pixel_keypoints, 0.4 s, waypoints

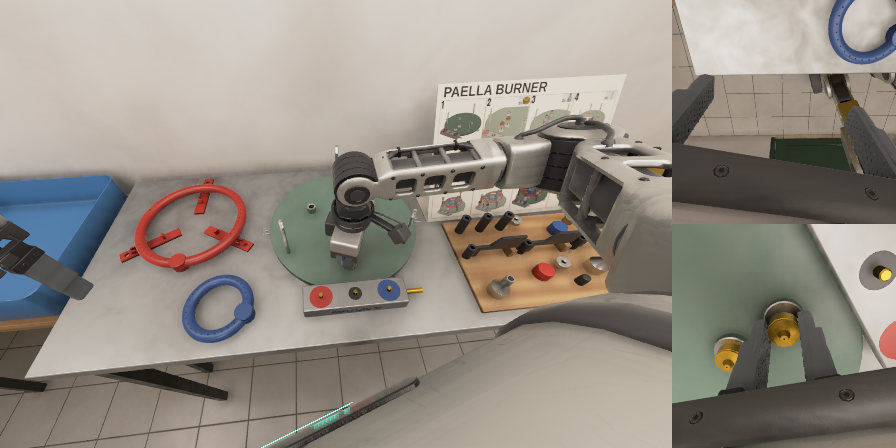R 29 67 522, 1 63 78, -27 75 -60, 24. L -358 67 297, 0 62 78, 99 11 -9, 110. Base. Head -22 52. Camera 1340, 0 -62 -78

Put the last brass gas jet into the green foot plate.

R515493509515537504510559511 L100485501 B500500500
